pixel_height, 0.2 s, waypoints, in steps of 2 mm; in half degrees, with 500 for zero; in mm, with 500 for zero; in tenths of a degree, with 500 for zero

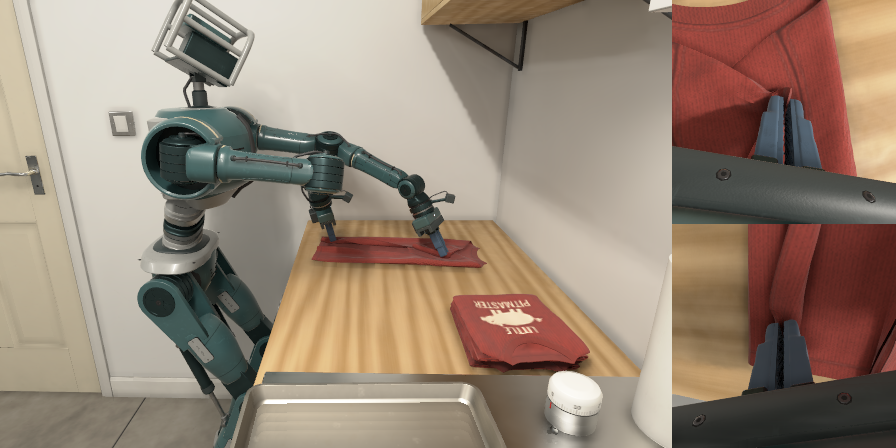R -19 473 1288, 23 94 27, 18 23 -96, 3. L 304 473 1153, 44 87 -24, -50 1 -87, 4. Base. Camera 1329, 0 32 95, 100 1 0

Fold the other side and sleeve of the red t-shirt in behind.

R331235429500500500503 L442250428500500500502 B500500500
